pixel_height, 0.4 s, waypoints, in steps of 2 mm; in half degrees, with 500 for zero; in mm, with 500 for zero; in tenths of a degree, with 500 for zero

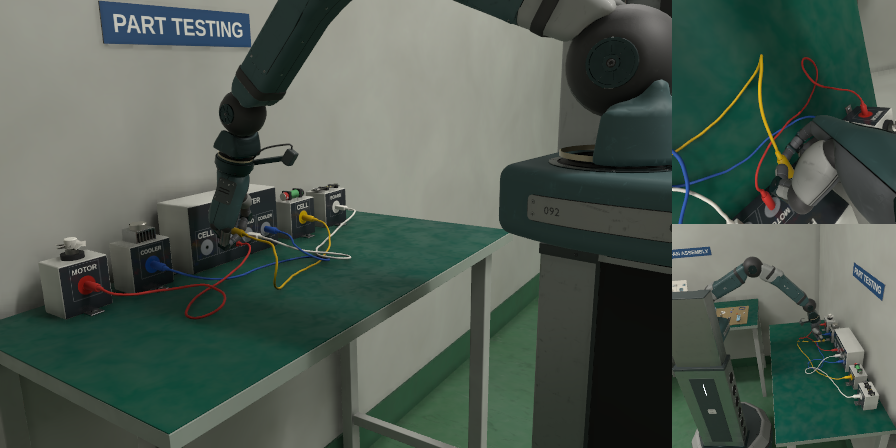R -186 272 1059, 4 71 70, -48 63 -61, 0, tips 17 36 106, 18 57 108, 6 45 63. Base. Camera 1148, -1 24 97, 100 3 0

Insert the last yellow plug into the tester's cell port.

R229237435499492495499t502513492i503487492m500500500 B500500500
